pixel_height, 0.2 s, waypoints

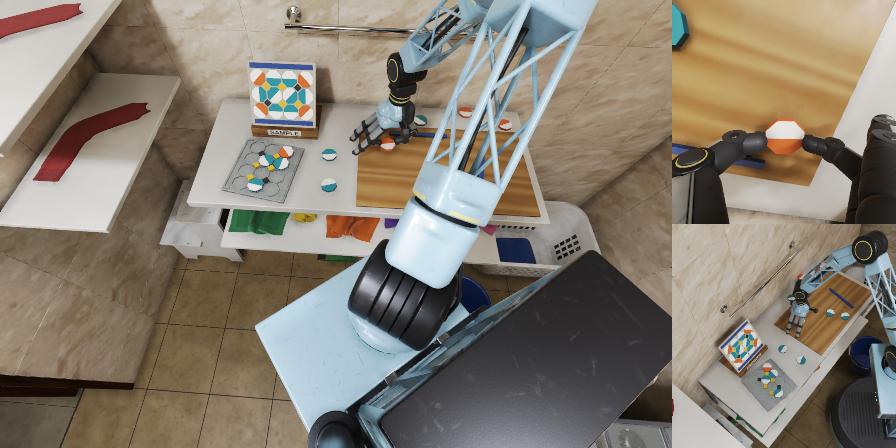R 175 794 749, -3 100 0, -99 -3 -14, 41, tips 0 -32 159, 30 115 165, 0 32 161, -30 115 165. Camera 854, 0 88 48, 100 0 0

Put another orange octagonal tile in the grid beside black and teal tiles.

R369146068499492501485t500502499i500505496m500497499r500502499
